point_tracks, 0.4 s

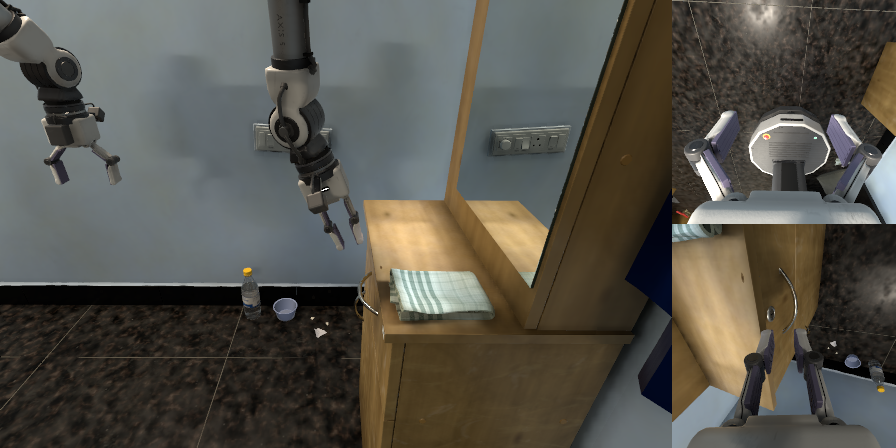R 21 23 648, 37 82 44, -93 32 18, 23. L -506 -84 751, -1 88 47, 100 1 0, 96. Camera 1009, 1 -88 -48
0: (321.0, 176.9, 0.595)
1: (358.3, 232.1, 0.645)
2: (335.6, 239.8, 0.652)
10: (69.4, 122.9, 0.694)
11: (117.3, 182.1, 0.751)
12: (60.7, 181.7, 0.750)

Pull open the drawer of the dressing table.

0: (321.4, 196.1, 0.611)
1: (357.8, 248.6, 0.661)
2: (335.6, 255.8, 0.668)
10: (75.6, 140.9, 0.710)
11: (122.1, 197.5, 0.767)
12: (66.8, 197.2, 0.767)
